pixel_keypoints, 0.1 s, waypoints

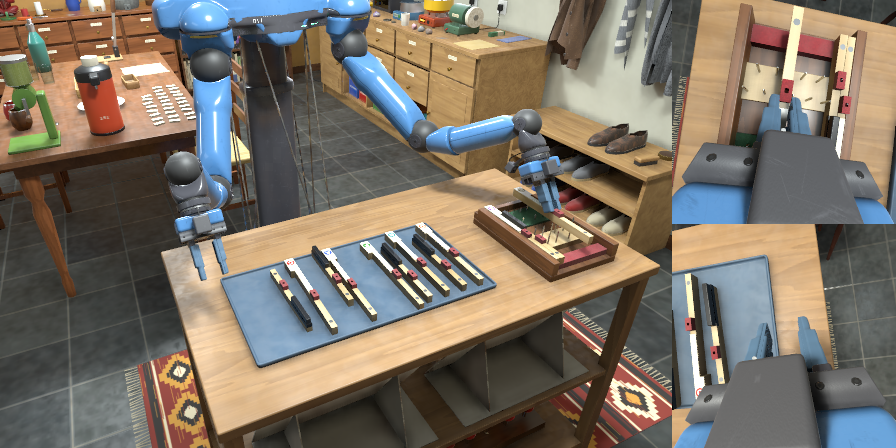R -254 99 1087, 29 95 -5, -90 25 -37, 34. L 550 -43 1337, 27 96 -6, -92 23 -33, 13. Base. Camera 775, -2 -85 -52

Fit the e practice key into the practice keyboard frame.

R361487501390564500364575500 L698411504709479506715477503 B500500500
